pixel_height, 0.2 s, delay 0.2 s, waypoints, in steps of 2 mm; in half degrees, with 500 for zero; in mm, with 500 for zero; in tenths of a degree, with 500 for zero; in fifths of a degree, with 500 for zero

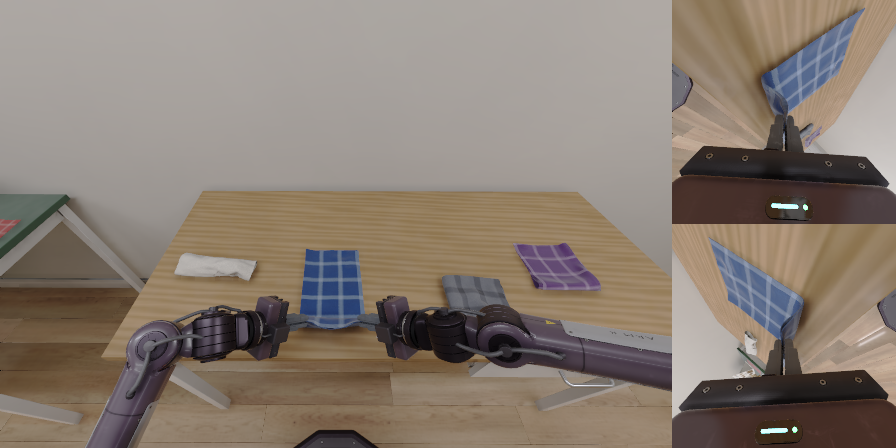R 65 573 254, -61 67 42, 22 65 -73, 3. L -80 573 254, 60 68 42, 22 -65 73, 3. Base. Head 0 45. Camera 1483, 0 71 71, 100 0 0

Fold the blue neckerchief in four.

R363290477469500499501 L300290478468500501501 B500500500 E500500
